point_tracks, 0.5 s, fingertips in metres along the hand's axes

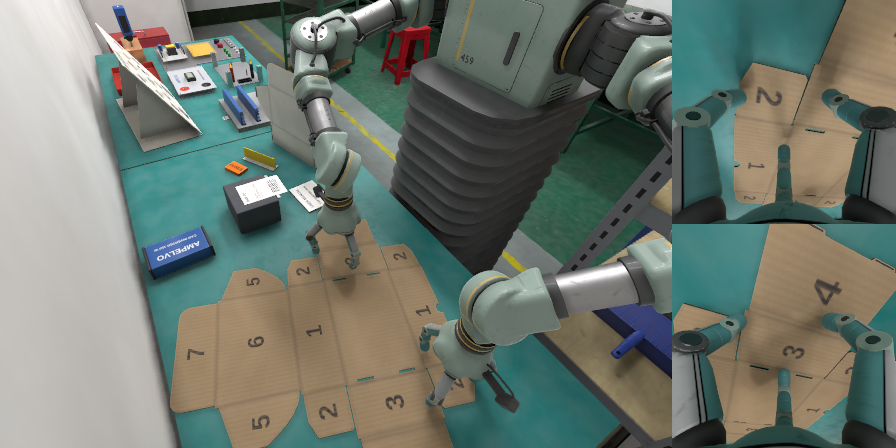R 8 57 814, 2 69 72, 100 -4 1, 94, tips 0 -55 147, 48 28 147, -48 28 147. L 195 270 618, -7 68 73, -56 58 -60, 94, tips 0 55 147, 47 -28 146, -47 -27 146. Base. Camera 655, 3 -69 -72
0: (337.7, 211.0, 0.727)
1: (314.6, 248.0, 0.813)
2: (362.4, 246.1, 0.814)
3 thumb: (0.000, -0.055, 0.147)
4 index: (0.048, 0.028, 0.147)
5 middle: (-0.048, 0.028, 0.147)
10: (465.9, 343.7, 0.530)
11: (430.5, 399.8, 0.584)
12: (453.9, 347.0, 0.652)
13 thumb: (0.000, 0.055, 0.147)
14 index: (0.047, -0.028, 0.146)
15 middle: (-0.047, -0.027, 0.146)
base: (0.000, 0.000, 0.000)

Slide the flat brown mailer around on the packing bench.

0: (328.1, 211.1, 0.732)
1: (308.9, 248.1, 0.821)
2: (356.6, 245.5, 0.815)
10: (452.6, 379.2, 0.497)
11: (406.2, 428.7, 0.554)
12: (443.6, 378.8, 0.616)
14 index: (0.048, -0.028, 0.146)
15 middle: (-0.048, -0.027, 0.146)
